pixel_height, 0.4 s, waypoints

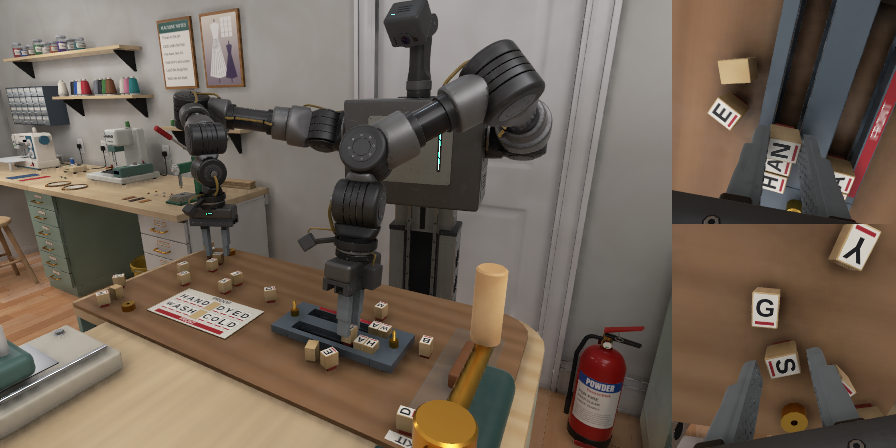R -315 387 1002, 0 100 0, -99 0 12, 36. L 14 373 609, -9 99 -10, 52 13 84, 23. Base. Camera 433, -1 30 95, 100 2 0

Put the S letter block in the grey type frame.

R217251043 L349327054502501499496 B500500500
